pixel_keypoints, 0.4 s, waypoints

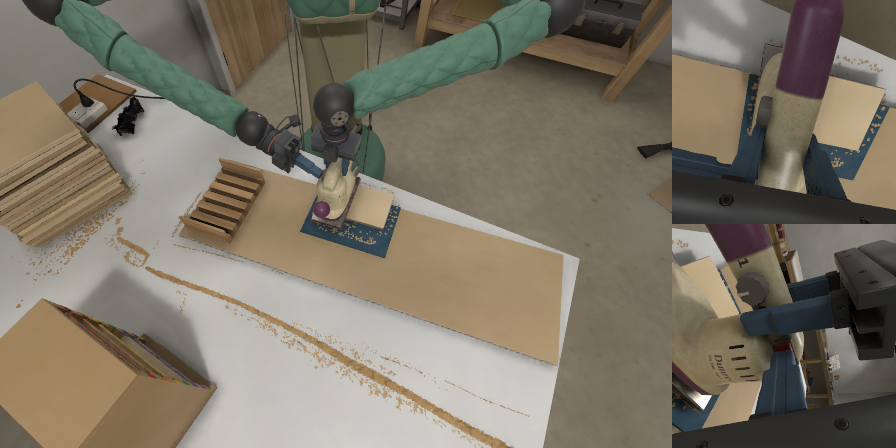R -47 -132 879, 82 56 -10, 15 -37 -92, 0. L 2 -146 902, 3 50 87, 94 28 -19, 34. Base. Camera 1669, -3 -49 -87

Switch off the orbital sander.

R437380505474421506475415506 L497369506507421507491414505 B500500500
